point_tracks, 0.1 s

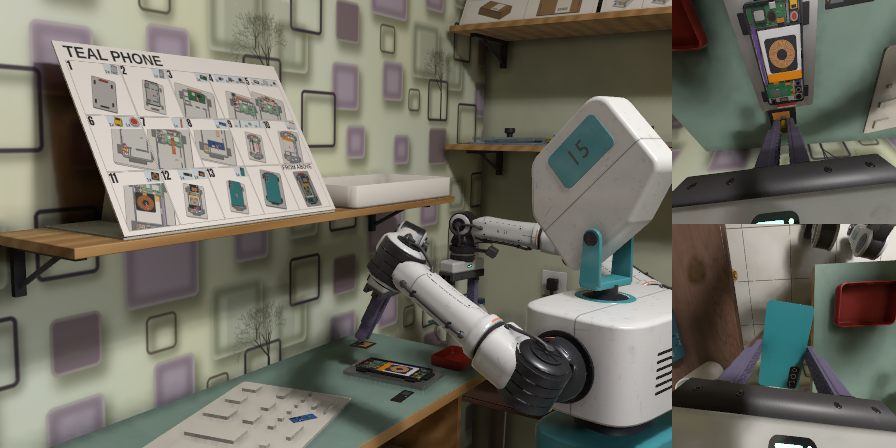R 324 255 1865, -1 99 12, -74 7 -67, 78. L 64 254 1655, -38 86 33, -51 10 -85, 12. Base. Camera 541, 1 -99 -13
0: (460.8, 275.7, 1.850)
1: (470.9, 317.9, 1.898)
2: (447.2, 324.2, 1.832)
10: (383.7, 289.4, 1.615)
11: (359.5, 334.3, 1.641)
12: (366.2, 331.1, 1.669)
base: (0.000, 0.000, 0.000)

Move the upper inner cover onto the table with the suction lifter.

0: (460.7, 275.8, 1.850)
1: (469.7, 318.3, 1.894)
2: (448.4, 323.9, 1.835)
10: (366.0, 295.7, 1.641)
11: (343.5, 339.0, 1.673)
12: (347.8, 336.9, 1.690)
